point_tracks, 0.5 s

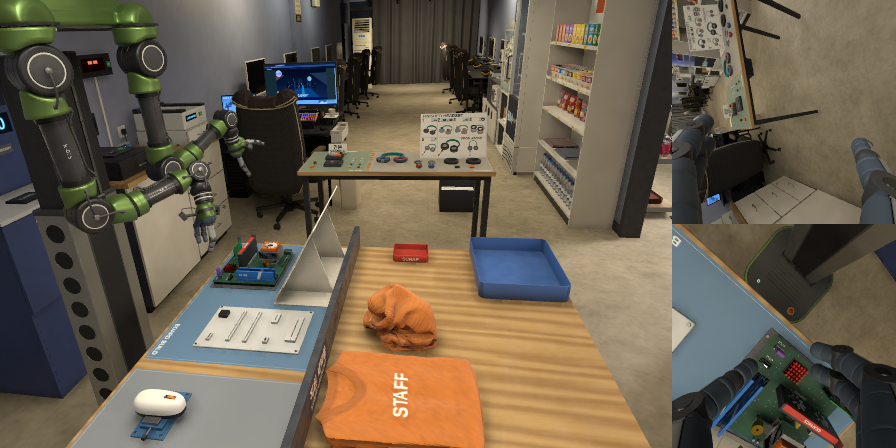R -438 64 1520, -12 88 45, -60 -43 67, 49, tips 0 -34 145, 12 33 147, -12 32 147. L -364 -293 1999, 47 29 83, -31 94 -16, 126, tips 0 75 145, 12 -74 147, -12 -74 147. Base. Camera 1624, -5 -92 -39
0: (204.8, 210.3, 1.465)
1: (209.5, 246.9, 1.496)
2: (201.1, 237.5, 1.543)
3: (0.000, -0.034, 0.145)
4: (0.012, 0.033, 0.147)
5: (-0.012, 0.032, 0.147)
10: (235.2, 145.2, 1.900)
11: (247.4, 172.2, 1.988)
12: (258.5, 142.0, 2.011)
13: (0.000, 0.075, 0.145)
14: (0.012, -0.074, 0.147)
15: (-0.012, -0.074, 0.147)
base: (0.000, 0.000, 0.000)

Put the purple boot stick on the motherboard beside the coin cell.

0: (199.0, 204.9, 1.446)
1: (203.7, 242.2, 1.477)
2: (195.2, 232.7, 1.524)
5: (-0.012, 0.033, 0.146)
10: (235.3, 145.2, 1.900)
11: (247.5, 172.2, 1.988)
12: (258.6, 142.1, 2.011)
